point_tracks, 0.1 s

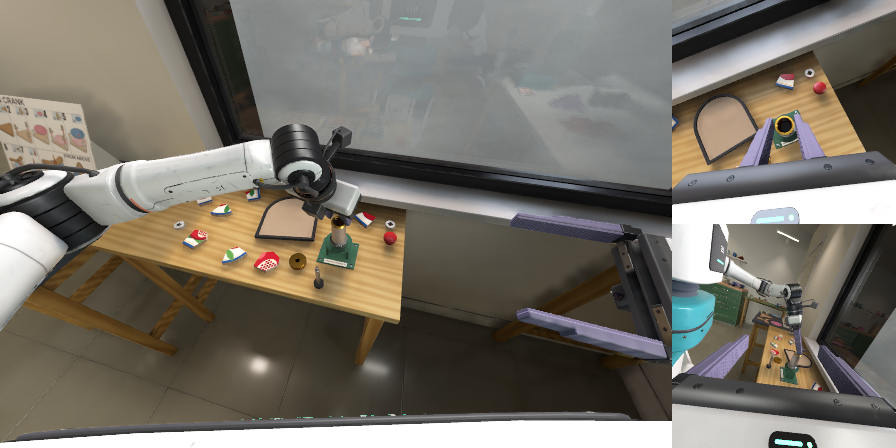R 258 53 301, -94 -20 26, 30 -83 47, 128. L 7 -18 532, 22 27 94, 88 36 -31, 38. Base. Camera 1327, 0 -66 -75
0: (643.2, 286.9, 0.270)
1: (532.8, 319.4, 0.266)
2: (521.7, 217.7, 0.336)
10: (324.7, 196.0, 0.419)
11: (348.9, 219.5, 0.523)
12: (327.4, 211.1, 0.541)
base: (0.000, 0.000, 0.000)

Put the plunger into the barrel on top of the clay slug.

0: (643.3, 286.9, 0.270)
1: (532.8, 319.5, 0.266)
2: (521.7, 217.8, 0.336)
10: (319.2, 198.1, 0.401)
11: (345.4, 222.2, 0.505)
12: (323.2, 213.5, 0.522)
